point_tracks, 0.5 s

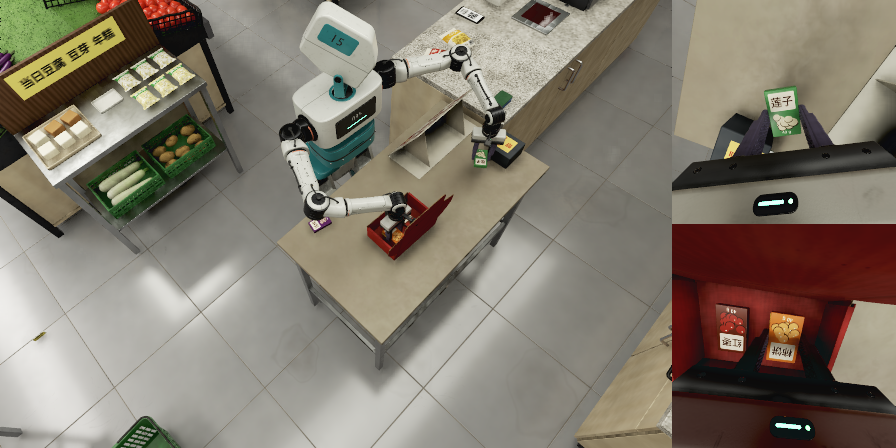R 245 42 1817, 8 47 88, -74 62 -27, 54. L 638 -295 1908, 8 47 88, -98 -12 16, 54. Base. Camera 1664, -8 -48 -88
0: (394.6, 219.2, 1.712)
1: (399.7, 227.6, 1.827)
2: (387.2, 238.6, 1.807)
10: (486.3, 138.2, 1.803)
11: (471.5, 155.0, 1.914)
12: (488.8, 156.7, 1.902)
base: (0.000, 0.000, 0.000)

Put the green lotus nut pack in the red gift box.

0: (394.7, 217.7, 1.700)
1: (400.9, 225.1, 1.817)
2: (386.0, 238.3, 1.794)
10: (484.1, 139.5, 1.796)
11: (471.0, 156.6, 1.906)
12: (485.2, 157.6, 1.897)
